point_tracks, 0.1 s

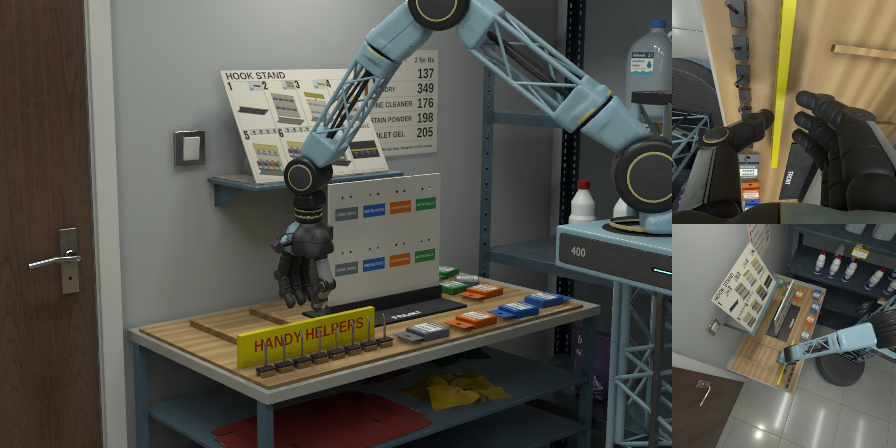R -59 160 2137, -1 96 29, -67 -22 71, 26, tips 0 -26 176, 30 24 178, 0 24 178, -30 24 178. Base. Camera 658, 0 -98 -17
0: (307.6, 244.1, 2.103)
1: (314.7, 299.7, 2.121)
2: (300.8, 293.9, 2.154)
3: (0.000, -0.026, 0.176)
4: (0.030, 0.024, 0.178)
5: (0.000, 0.024, 0.178)
6: (-0.030, 0.024, 0.178)
base: (0.000, 0.000, 0.000)

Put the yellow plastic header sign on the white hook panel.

0: (312.4, 250.4, 2.105)
1: (315.1, 306.9, 2.117)
2: (302.1, 300.5, 2.152)
6: (-0.030, 0.024, 0.179)
